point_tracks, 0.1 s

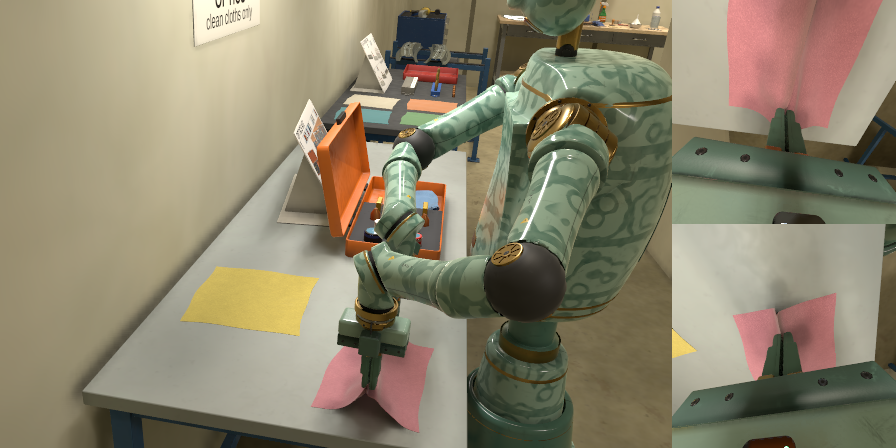R 104 194 1229, -5 92 40, 96 15 -22, 2. L 57 264 1068, -5 91 40, 97 15 -21, 2. Base. Camera 726, 5 -91 -40
0: (394.0, 268.1, 1.181)
1: (382.9, 322.0, 1.231)
2: (394.1, 324.1, 1.226)
10: (374.3, 318.4, 1.020)
11: (375.0, 380.4, 1.065)
12: (362.4, 377.8, 1.070)
base: (0.000, 0.000, 0.000)

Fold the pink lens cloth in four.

0: (396.8, 256.2, 1.172)
1: (386.1, 311.0, 1.221)
2: (396.3, 312.9, 1.217)
10: (377.9, 305.0, 1.009)
11: (378.1, 368.0, 1.055)
12: (366.4, 365.7, 1.059)
